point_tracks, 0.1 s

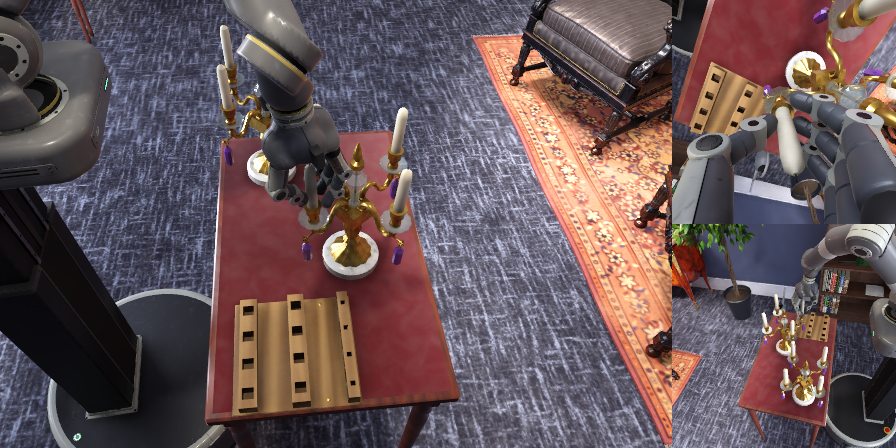R -44 -57 847, 9 55 83, 84 -49 24, 14, tips 0 -19 175, 30 15 177, 0 19 178, -30 14 177. Base. Camera 917, 2 -63 -78
0: (298.4, 140.5, 0.747)
1: (300.4, 194.3, 0.843)
2: (317.7, 184.6, 0.851)
3: (0.000, -0.019, 0.175)
4: (0.030, 0.015, 0.177)
5: (0.000, 0.019, 0.178)
6: (-0.030, 0.014, 0.177)
base: (0.000, 0.000, 0.000)

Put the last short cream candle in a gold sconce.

0: (298.3, 140.4, 0.747)
1: (303.9, 192.1, 0.844)
2: (314.1, 186.4, 0.849)
3: (0.000, -0.017, 0.175)
5: (0.000, 0.014, 0.176)
